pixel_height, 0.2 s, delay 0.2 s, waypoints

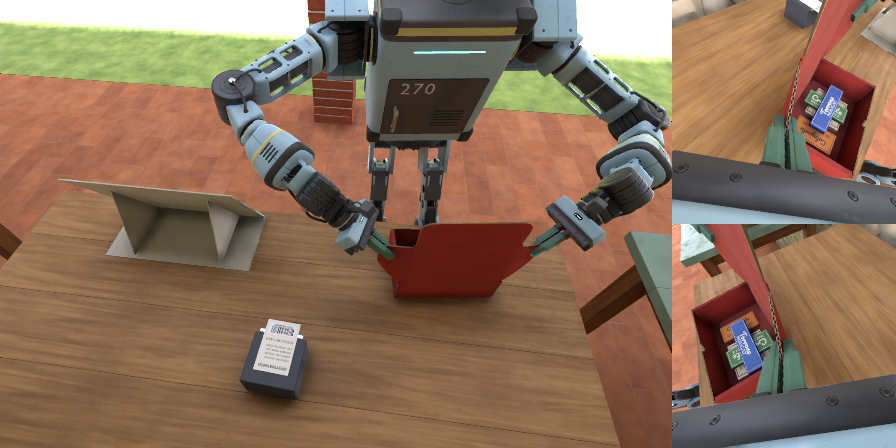R 115 673 445, 74 61 -28, -35 0 -94, 2. L 437 671 450, -74 61 -30, -37 0 93, 2. Base. Camera 867, 0 79 62, 100 0 0

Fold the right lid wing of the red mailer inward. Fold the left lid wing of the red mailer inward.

R390247192497525500498 L529244194497474500498 B500500500
